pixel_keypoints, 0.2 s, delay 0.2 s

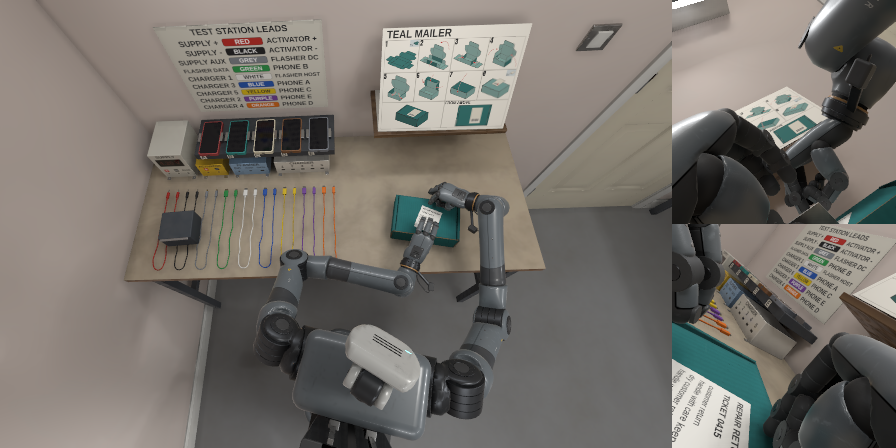R 348 -85 1157, -36 10 93, -75 -63 -22, 0, tips 23 44 81, 23 44 122, 6 44 75, -13 40 67. L 320 18 1085, 39 -57 72, -16 73 67, 34, tips 17 -22 123, 26 -72 124, 6 -72 125, -15 -72 121. Base. Camera 1940, -3 -41 -91

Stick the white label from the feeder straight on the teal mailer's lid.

R617456505596468505592462505t500500499i499489494m500500500r500500501 L586539501589516504596497498t500500500i500500500m500500500r500500500 B500500500
